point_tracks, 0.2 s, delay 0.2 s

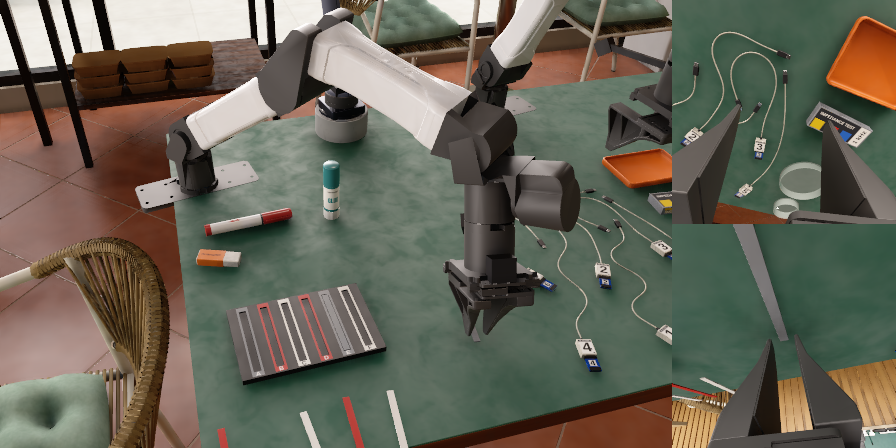R 177 128 798, 4 98 21, 99 -6 9, 20. L 449 -131 966, -4 77 64, 91 -23 34, 75. Camera 610, 0 -79 -62
0: (476.1, 232.0, 0.773)
1: (460.2, 325.9, 0.796)
2: (491.1, 323.5, 0.800)
10: (658.2, 63.9, 0.889)
11: (652.2, 131.4, 0.982)
12: (605.5, 143.0, 0.949)

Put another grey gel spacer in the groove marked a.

0: (475.5, 234.4, 0.776)
1: (460.0, 328.0, 0.799)
2: (490.8, 325.5, 0.802)
10: (658.1, 63.9, 0.889)
11: (652.1, 131.5, 0.982)
12: (605.4, 143.0, 0.949)
